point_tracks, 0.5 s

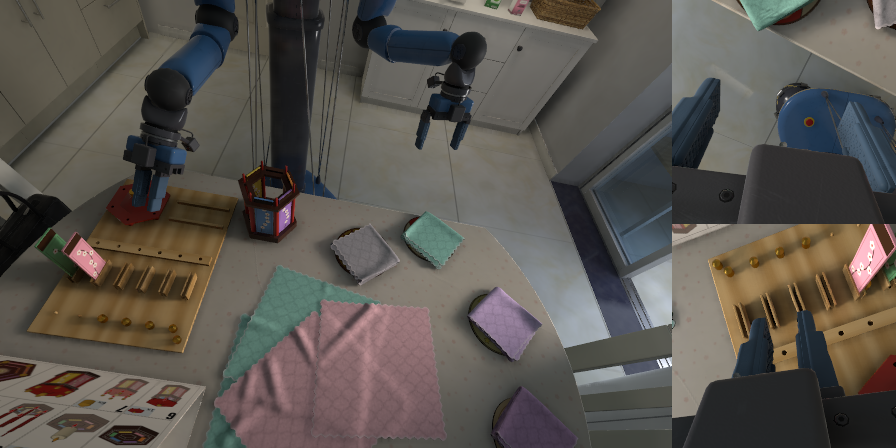R -380 -43 641, -30 93 19, -95 -31 3, 22. L 272 -216 853, -11 76 64, -98 4 -21, 94. Base. Camera 768, 15 -57 -81
0: (157.5, 143.1, 0.618)
1: (155.5, 204.9, 0.640)
2: (136.2, 198.4, 0.641)
10: (451.6, 97.0, 0.777)
11: (416.8, 142.3, 0.841)
12: (455.5, 142.7, 0.865)
base: (0.000, 0.000, 0.000)

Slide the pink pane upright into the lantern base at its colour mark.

0: (79.1, 149.5, 0.577)
1: (88.8, 215.2, 0.605)
2: (66.5, 210.7, 0.603)
10: (451.6, 97.1, 0.776)
11: (416.8, 142.4, 0.841)
12: (455.4, 142.8, 0.865)
